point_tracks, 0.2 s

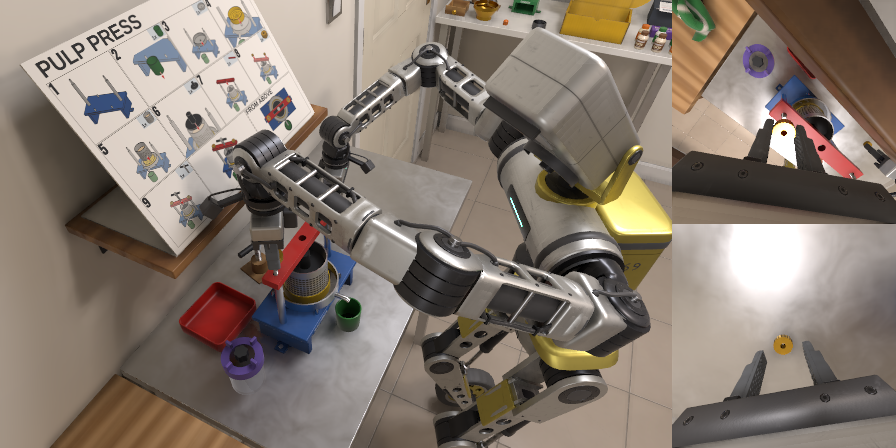R 3 -67 1266, 2 71 71, -20 70 -69, 51. L -106 52 821, 0 70 71, -6 -71 70, 29. Base. Camera 894, -1 -71 -71
0: (335.4, 161.3, 1.181)
1: (338.7, 188.8, 1.290)
2: (333.4, 206.5, 1.241)
10: (265.9, 201.9, 0.736)
11: (273.5, 242.8, 0.838)
12: (272.7, 264.4, 0.804)
base: (0.000, 0.000, 0.000)

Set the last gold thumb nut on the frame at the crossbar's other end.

0: (335.4, 161.2, 1.181)
1: (338.7, 188.8, 1.290)
2: (333.5, 206.5, 1.241)
10: (265.4, 202.9, 0.737)
11: (272.9, 246.0, 0.836)
12: (272.3, 262.6, 0.809)
